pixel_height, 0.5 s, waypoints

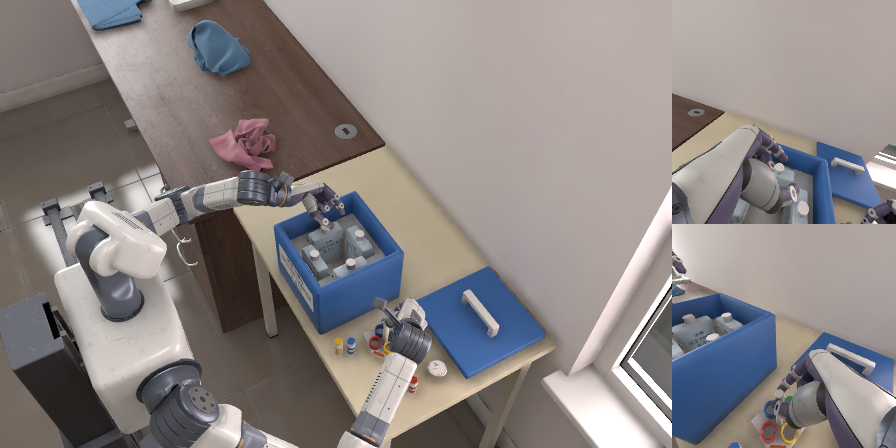R 119 1416 879, -44 82 36, 64 0 77, 3, tips 15 34 124, 16 57 126, 7 45 62, -10 42 56, -22 42 51. L -12 1267 1072, 66 65 -39, -51 0 -86, 20, tips 15 -22 124, 15 -71 125, 6 -43 74, -10 -41 66, -21 -39 59. Base. Camera 1557, -1 77 64, 100 1 0

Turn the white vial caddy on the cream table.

R389316141500454500498t501511496i502488496m500500500r500500500l500500500 L334216289500500500499t501500500i500500500m500500500r500500499l500499499 B500500500
